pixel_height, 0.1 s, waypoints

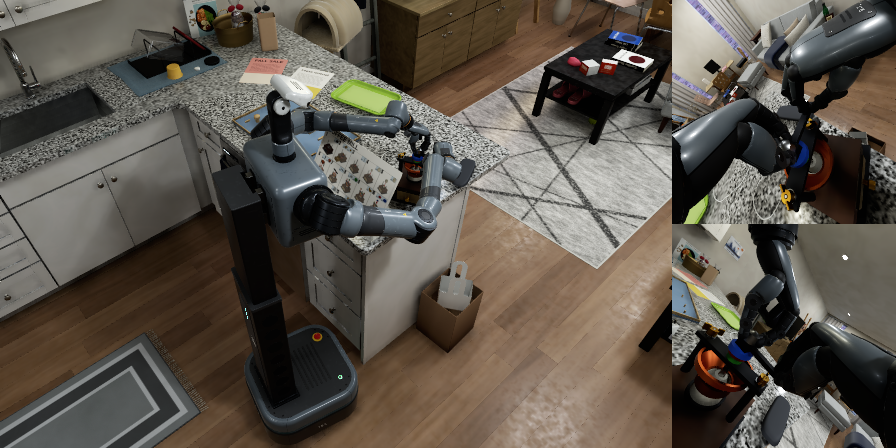R 364 1281 1609, 4 82 57, 4 -57 82, 0, tips 17 37 123, 24 49 123, 6 57 125, -14 43 56. L 296 1274 1652, 0 100 1, -92 0 -38, 14, tips 19 -32 124, 25 -63 124, 6 -62 125, -13 -40 60. Base. Camera 1494, -2 71 70, 100 2 0

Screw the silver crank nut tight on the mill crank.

R436157210501500500500t501510497i500498499m500486492r500500500 L418148221499508500487t501472489i499512496m500514493r500500500 B500500500
